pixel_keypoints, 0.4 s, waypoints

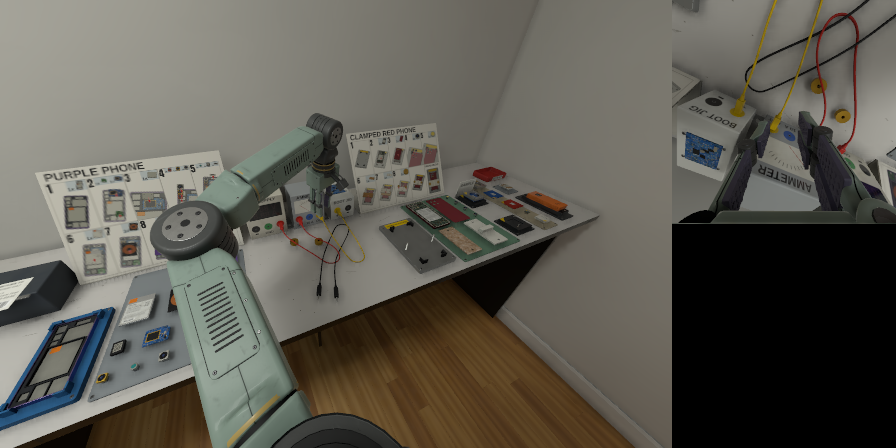R -45 -59 720, -7 66 74, -66 53 -54, 36. Base. Camera 1320, 0 -80 -61

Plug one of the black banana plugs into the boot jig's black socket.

R484443395485478422483500412 B500500500
